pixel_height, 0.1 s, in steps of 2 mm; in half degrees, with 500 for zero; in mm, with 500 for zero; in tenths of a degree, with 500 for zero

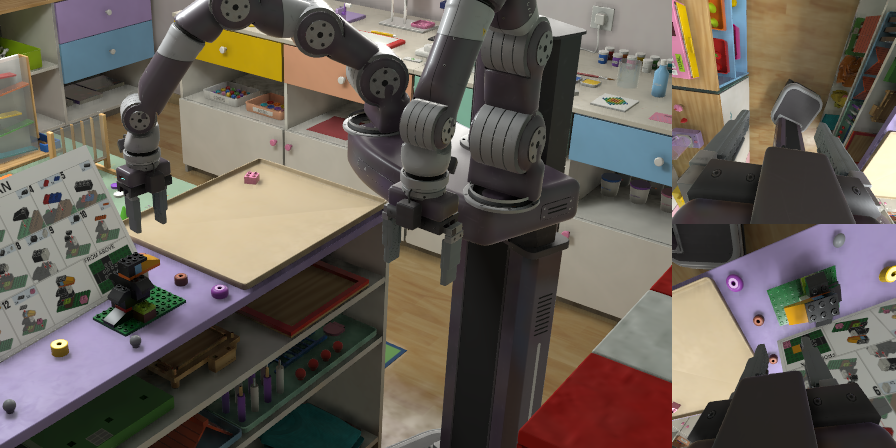R -359 849 1669, 0 100 0, -71 0 -70, 48. L 136 702 1249, 0 100 0, -76 0 65, 94. Base. Camera 1777, 1 45 89, 100 -1 0

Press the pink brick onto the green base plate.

R159212460501511499482 L418263538500500500500 B500500500
